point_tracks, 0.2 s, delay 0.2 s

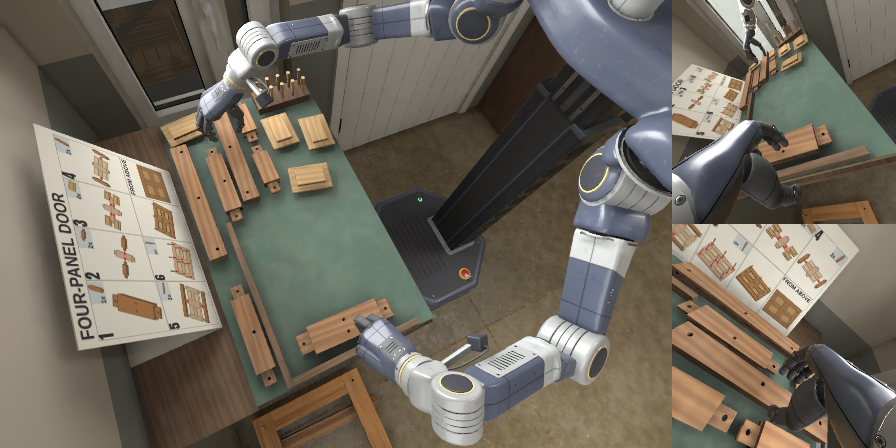R -272 -228 891, -8 39 92, -90 36 -23, 47, tips 15 16 124, 21 78 126, 4 79 126, -13 79 122, -28 80 109. L 85 232 701, -7 39 92, 64 73 -26, 60, tips 15 -12 124, 24 -85 126, 6 -87 125, -10 -40 65, -21 -39 59. Base. Camera 825, 8 -39 -92
0: (214.1, 96.5, 0.780)
1: (238.2, 126.9, 0.898)
2: (211.8, 135.1, 0.883)
3: (0.015, 0.016, 0.124)
4: (0.021, 0.078, 0.126)
5: (0.004, 0.079, 0.126)
6: (-0.013, 0.079, 0.122)
7: (-0.028, 0.080, 0.109)
10: (391.9, 335.8, 0.591)
11: (392.5, 358.9, 0.691)
12: (365.2, 325.7, 0.711)
13: (0.015, -0.012, 0.124)
14: (0.024, -0.085, 0.126)
15: (0.006, -0.087, 0.125)
16: (-0.010, -0.040, 0.065)
17: (-0.021, -0.039, 0.059)
base: (0.000, 0.000, 0.000)

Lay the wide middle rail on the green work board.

0: (214.0, 96.5, 0.780)
1: (238.1, 126.9, 0.898)
2: (211.7, 135.1, 0.883)
3: (0.015, 0.015, 0.124)
6: (-0.013, 0.078, 0.122)
7: (-0.028, 0.080, 0.110)
10: (355.4, 312.8, 0.628)
11: (356.8, 342.1, 0.724)
12: (339.4, 303.1, 0.752)
13: (0.015, -0.008, 0.124)
14: (0.024, -0.087, 0.126)
17: (-0.021, -0.039, 0.060)
